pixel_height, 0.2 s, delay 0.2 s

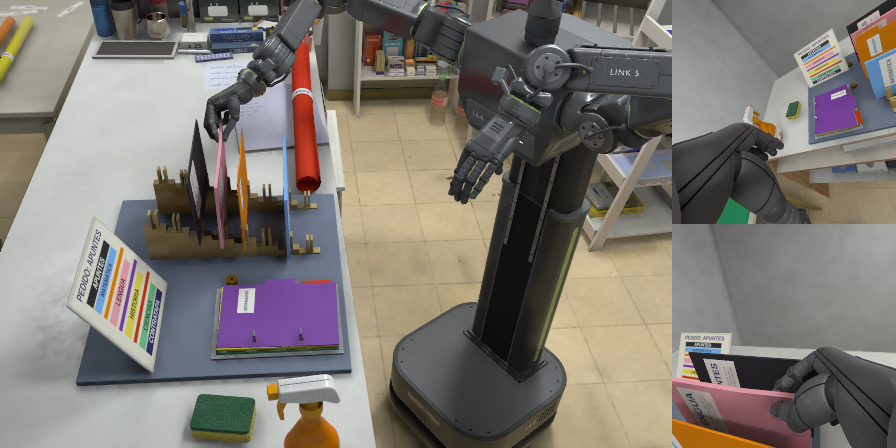R -222 790 1172, -4 68 -74, -100 -6 0, 0, tips 12 33 104, 20 44 105, 6 45 105, -8 34 49, -18 34 44. L 236 684 895, 0 100 0, 80 0 60, 81, tips 13 10 103, 18 -89 104, 3 -90 105, -11 -90 102, -24 -88 86. Base. Camera 990, 1 66 75, 100 -1 0

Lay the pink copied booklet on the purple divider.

R217115250497500500500t508540470i494477487m497478485r499502498l500501499 L476180306500500500500 B500500500
